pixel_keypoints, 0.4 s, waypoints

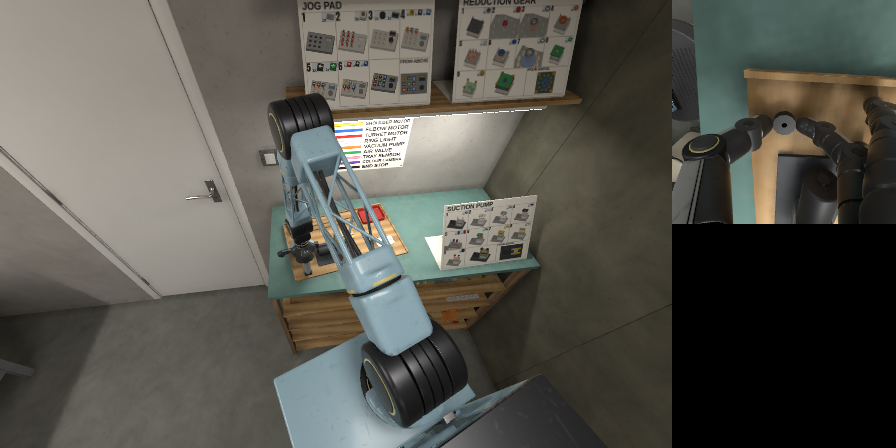R -133 187 1171, 0 66 75, -29 -72 63, 26, tips 0 -25 175, 30 97 176, 0 24 178, -30 99 175. Camera 1916, 0 -66 -75

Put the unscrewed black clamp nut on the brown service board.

R467537497470569494468553501t500495500i500500500m500504500r500500500
